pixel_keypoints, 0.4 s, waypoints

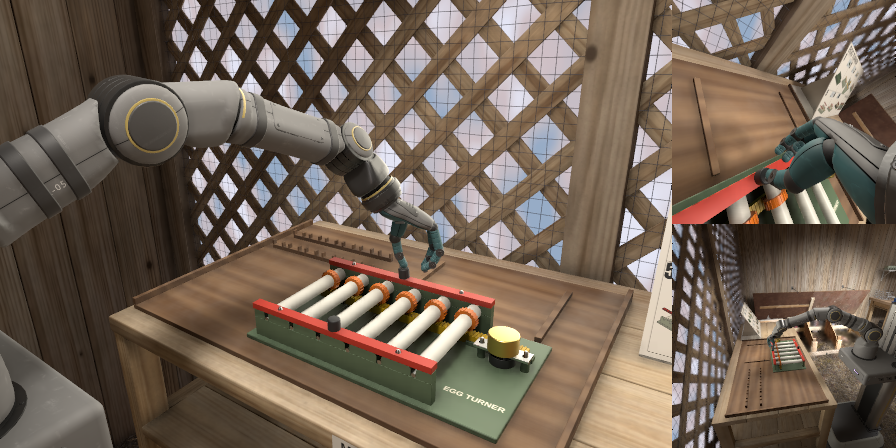R 127 62 823, 3 94 35, 99 2 -12, 21, tips 13 22 104, 18 56 106, 3 56 105. Base. Camera 1300, -4 -94 -34

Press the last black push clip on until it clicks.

R579454502565559500588560501t501501501i500500500m500500500 B500500500
